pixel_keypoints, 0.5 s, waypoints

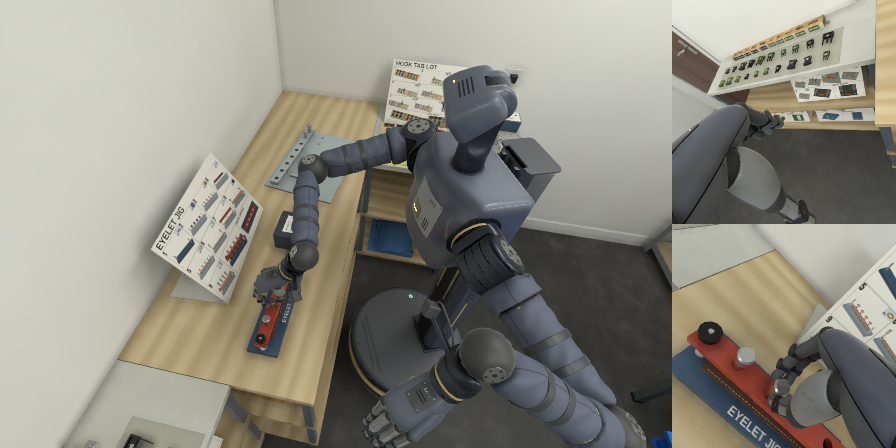R -186 225 976, -1 68 73, -100 0 -2, 13, tips 14 32 124, 23 59 125, 6 61 125, -10 43 56, -22 42 51. L 109 334 605, -2 65 76, 91 -31 29, 96, tips 15 12 123, 21 -106 124, 4 -106 125, -13 -107 122, -28 -104 102. Base. Camera 990, 2 -65 -76

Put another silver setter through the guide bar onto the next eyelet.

R430579500443614500429614500t500497500i500502500m500502500r500500500l500500500 L571749500 B500500500
